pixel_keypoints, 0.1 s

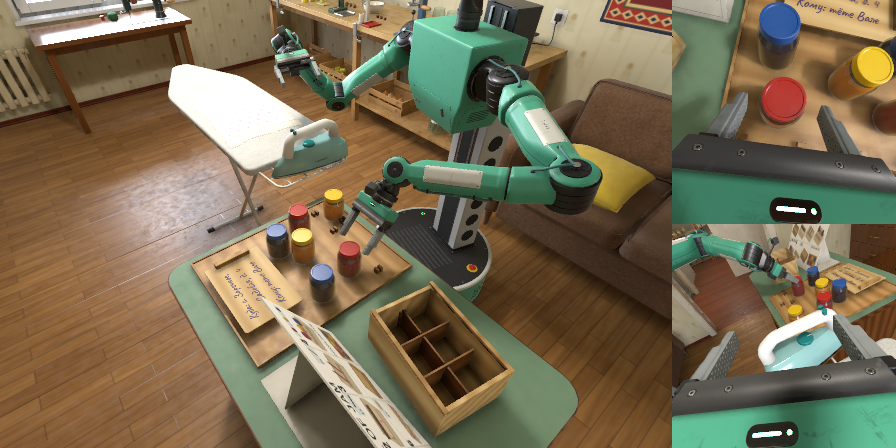R -117 -478 1247, 32 81 -49, -95 28 -16, 110. L 51 43 987, -52 83 20, -62 -53 58, 82. Base. Camera 803, -1 -74 -67

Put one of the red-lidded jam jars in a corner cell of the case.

R454251500483277500445290500 L541474505504515505529547505 B500500500
